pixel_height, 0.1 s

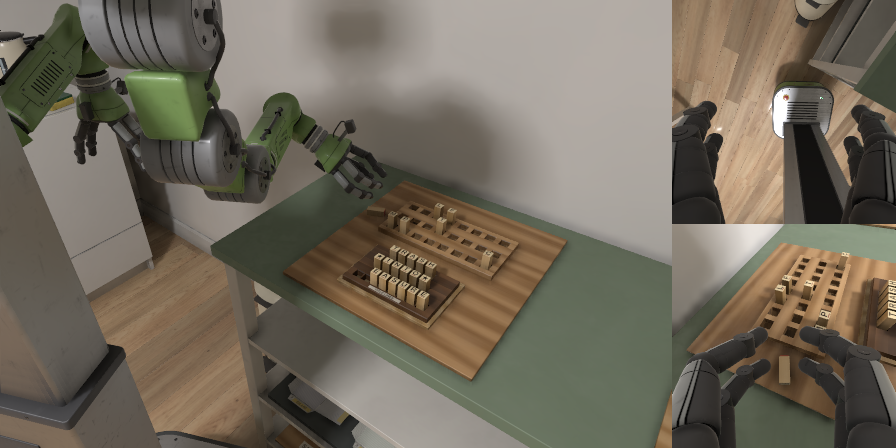R 78 570 950, 79 57 -21, -26 0 -97, 30, tips 19 -23 147, 18 23 147, -18 23 147, -18 -23 147. L -462 472 903, 0 100 0, 97 0 -24, 126, tips 18 74 147, 18 -74 147, -18 -74 147, -18 74 147. Base. Camera 665, -1 58 81, 100 2 0

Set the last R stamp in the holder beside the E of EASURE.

R373188078500500500497t500502499i500497499m500497499r500503499 L116157192 B500500500
